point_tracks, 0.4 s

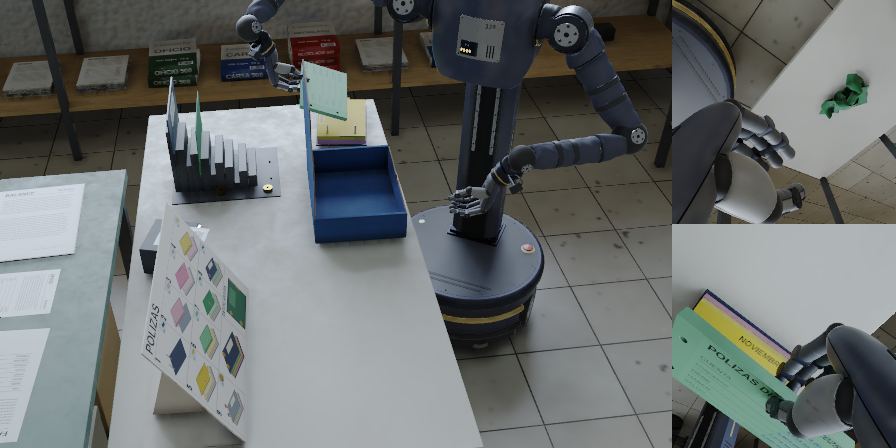R -93 -412 2300, 94 24 25, -34 72 61, 6, tips 16 38 124, 21 59 125, 5 58 125, -12 57 121, -27 55 109. L 322 -56 2171, -97 12 21, -22 -78 -59, 24, tips 15 -28 124, 21 -66 125, 4 -66 125, -12 -67 122, -28 -69 109. Base. Camera 2046, -2 -78 -62
0: (263.1, 69.3, 2.270)
1: (304.3, 77.4, 2.292)
2: (301.5, 84.8, 2.308)
3: (0.016, 0.038, 0.124)
4: (0.021, 0.059, 0.125)
5: (0.005, 0.058, 0.125)
6: (-0.012, 0.057, 0.121)
7: (-0.027, 0.055, 0.109)
10: (497.0, 197.0, 2.146)
11: (451.6, 196.3, 2.158)
12: (453.8, 209.0, 2.184)
13: (0.015, -0.028, 0.124)
14: (0.021, -0.066, 0.125)
15: (0.004, -0.066, 0.125)
16: (-0.012, -0.067, 0.122)
17: (-0.028, -0.069, 0.109)
base: (0.000, 0.000, 0.000)

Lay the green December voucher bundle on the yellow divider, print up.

0: (274.6, 77.3, 2.319)
1: (315.7, 76.5, 2.317)
2: (315.4, 82.5, 2.330)
3: (0.015, 0.067, 0.110)
4: (0.020, 0.042, 0.119)
5: (0.004, 0.051, 0.121)
6: (-0.012, 0.057, 0.120)
7: (-0.026, 0.055, 0.109)
10: (497.1, 196.9, 2.146)
11: (451.6, 196.2, 2.158)
12: (453.8, 209.0, 2.184)
13: (0.015, -0.027, 0.124)
